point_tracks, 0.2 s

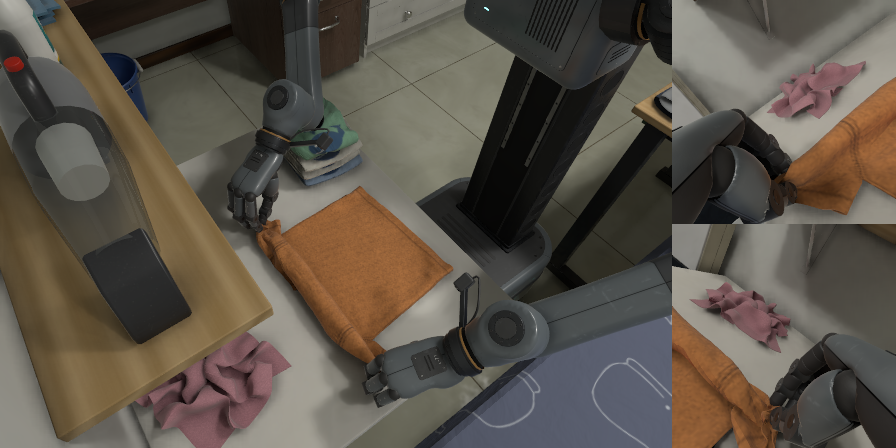R -143 -5 879, -5 79 61, -60 47 -65, 0, tips 17 42 122, 24 57 124, 6 56 124, -13 51 120. L 71 234 720, -29 50 81, 90 -15 41, 0, tips 17 -43 121, 24 -57 124, 6 -56 124, -13 -52 121. Base. Camera 1496, 0 -57 -82
0: (254.9, 164.7, 0.806)
1: (262.2, 217.8, 0.885)
2: (254.7, 222.7, 0.872)
3: (0.017, 0.042, 0.122)
4: (0.024, 0.057, 0.124)
5: (0.006, 0.056, 0.124)
6: (-0.013, 0.051, 0.120)
10: (414.9, 353.8, 0.622)
11: (387.1, 373.6, 0.724)
12: (375.9, 377.2, 0.716)
13: (0.017, -0.043, 0.121)
14: (0.024, -0.057, 0.124)
15: (0.006, -0.056, 0.124)
16: (-0.013, -0.052, 0.121)
base: (0.000, 0.000, 0.000)

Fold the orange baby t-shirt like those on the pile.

0: (252.1, 166.5, 0.805)
1: (259.4, 219.5, 0.885)
2: (251.9, 224.4, 0.872)
3: (0.019, 0.052, 0.118)
4: (0.023, 0.049, 0.122)
5: (0.006, 0.053, 0.122)
10: (411.0, 356.6, 0.622)
11: (383.9, 376.1, 0.724)
12: (372.6, 379.7, 0.716)
13: (0.018, -0.053, 0.117)
14: (0.024, -0.048, 0.121)
15: (0.006, -0.053, 0.123)
